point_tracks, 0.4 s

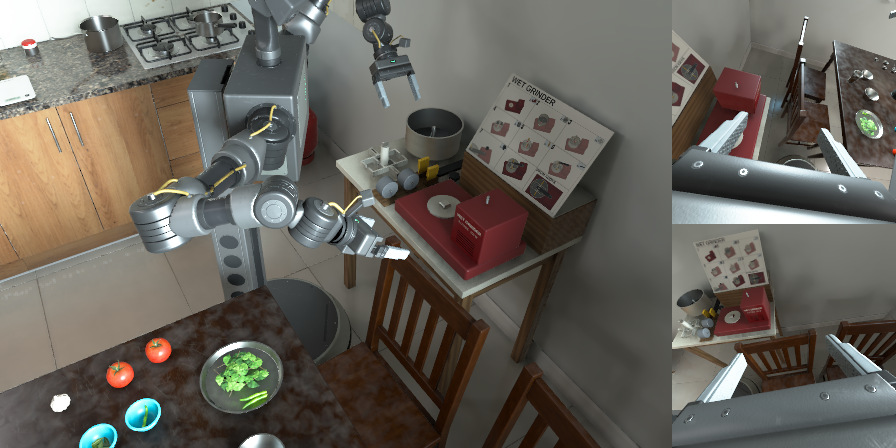R 103 29 1173, 70 15 70, 54 52 -66, 110. L 189 -359 1605, 32 95 -5, -88 28 -38, 97. Base. Camera 1314, -1 -74 -67
0: (344.7, 228.6, 1.090)
1: (366.1, 220.8, 1.216)
2: (403.1, 254.1, 1.131)
10: (387.0, 59.7, 1.611)
11: (383.4, 102.5, 1.583)
12: (417.4, 94.5, 1.627)
base: (0.000, 0.000, 0.000)

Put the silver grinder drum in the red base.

0: (344.7, 228.5, 1.090)
1: (366.1, 220.7, 1.216)
2: (403.1, 254.1, 1.131)
10: (407.0, 56.1, 1.665)
11: (409.8, 98.1, 1.644)
12: (435.4, 88.7, 1.701)
